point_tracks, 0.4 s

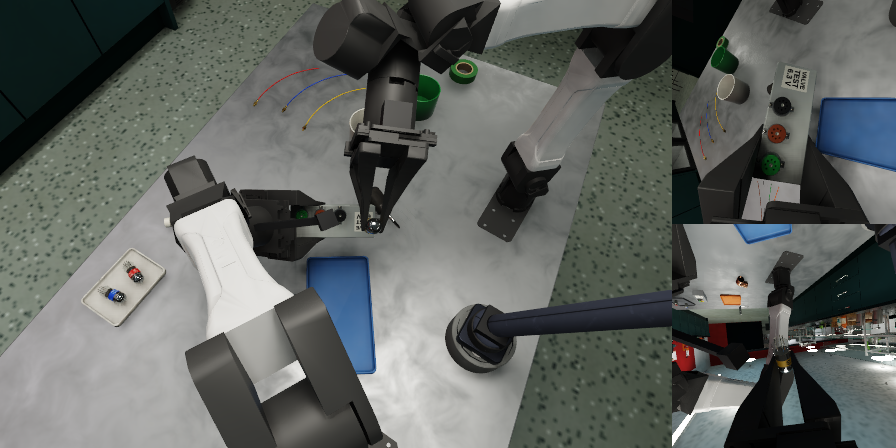R 44 -2 497, -11 99 -10, 99 11 6, 18. L -27 -5 654, 51 -11 85, 1 99 12, 50. Camera 1546, 2 -48 -88
0: (381.8, 123.0, 0.509)
1: (356.1, 219.4, 0.496)
2: (387.7, 223.1, 0.498)
10: (267.8, 229.5, 0.551)
11: (318.0, 242.0, 0.658)
12: (317.4, 197.5, 0.649)

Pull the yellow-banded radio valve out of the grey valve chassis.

0: (381.5, 122.8, 0.507)
1: (358.2, 219.6, 0.491)
2: (386.3, 222.8, 0.494)
10: (267.5, 229.2, 0.552)
11: (316.2, 238.9, 0.660)
12: (315.8, 200.9, 0.653)
